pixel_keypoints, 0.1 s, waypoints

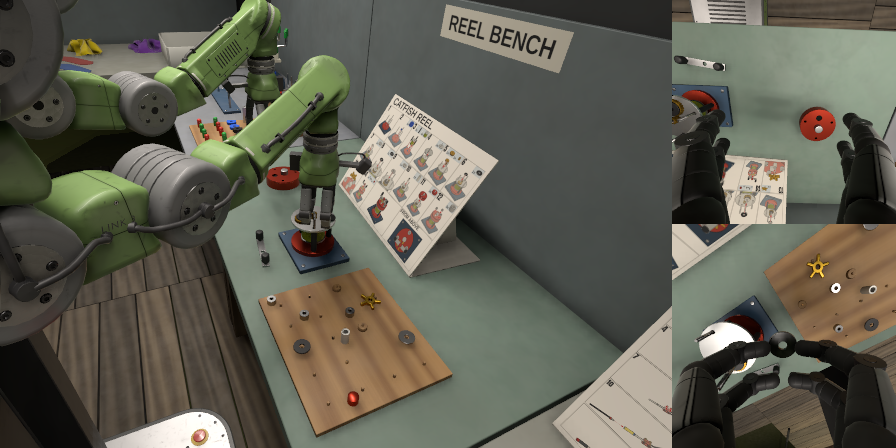R -35 -10 769, -5 82 57, -8 57 -82, 23, tips 19 -20 131, 18 19 131, -18 12 128, -18 -13 128. L -174 -219 973, -5 82 57, -43 -54 72, 126, tips 18 74 147, 18 -74 147, -18 -74 147, -18 74 147. Base. Camera 588, 6 -82 -57

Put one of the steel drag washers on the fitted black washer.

R476391522476469512473480528t500504499i500494497m500500500r500499500 L426291500420349500438383500 B500500500
